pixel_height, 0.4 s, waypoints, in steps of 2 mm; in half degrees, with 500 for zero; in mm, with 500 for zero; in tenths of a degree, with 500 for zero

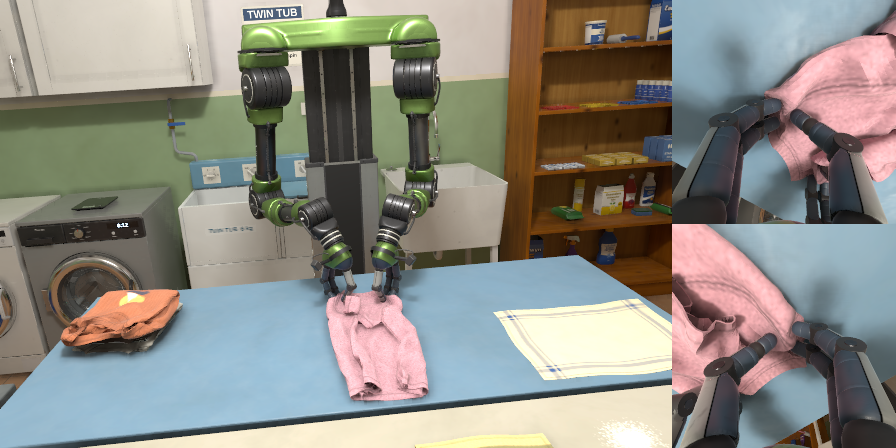R -25 588 1183, 0 100 0, -73 0 68, 14, tips 0 -16 145, 12 17 146, -12 13 147. L 101 589 1176, -1 100 -1, -61 -1 -80, 9, tips 0 15 145, 12 -12 147, -12 -11 147. Base. Camera 1458, -2 31 95, 100 6 0

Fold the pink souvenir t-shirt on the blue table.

R339296433501500500488t500505500i500493500m500492500 L385295433501500500491t500499500i500508500m500508500 B500500500
